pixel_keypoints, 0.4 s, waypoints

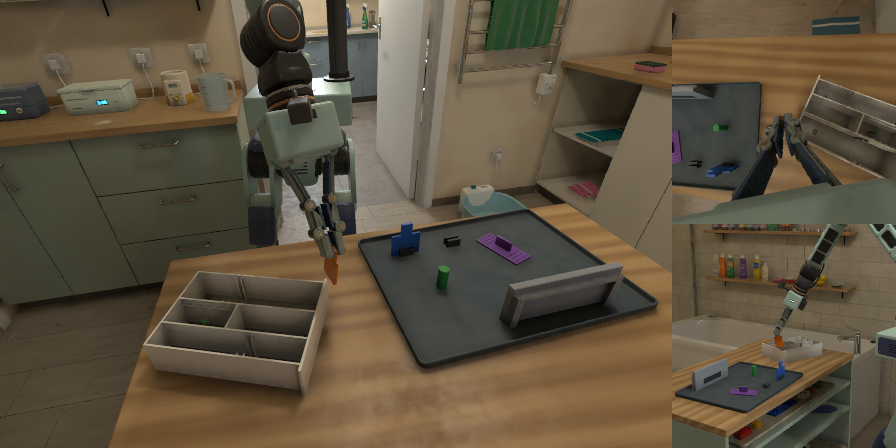R -8 26 485, 26 96 13, -88 30 -38, 5. Base. Camera 1232, -5 -83 -55

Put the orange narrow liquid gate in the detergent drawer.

R428425443441566390425567408 B500500500
